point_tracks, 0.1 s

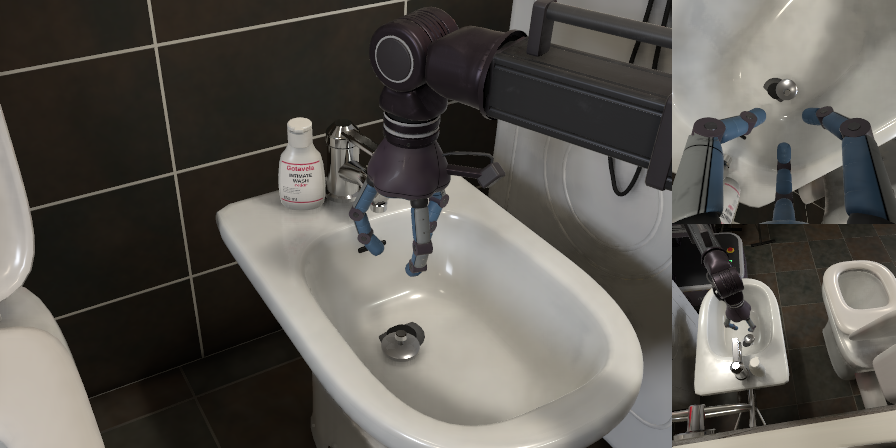R 81 29 877, 1 82 57, -72 40 -57, 48, tips 0 -32 146, 28 16 146, -28 16 146. Camera 680, -1 -82 -57
0: (408.3, 158.8, 0.810)
1: (422.1, 235.7, 0.897)
2: (383.7, 259.6, 0.858)
3: (0.000, -0.032, 0.146)
4: (0.028, 0.016, 0.146)
5: (-0.028, 0.016, 0.146)

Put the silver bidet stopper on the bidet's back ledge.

0: (407.2, 180.6, 0.825)
1: (420.9, 254.1, 0.913)
2: (383.0, 278.4, 0.874)
3: (0.000, -0.032, 0.147)
4: (0.028, 0.016, 0.147)
5: (-0.028, 0.016, 0.147)
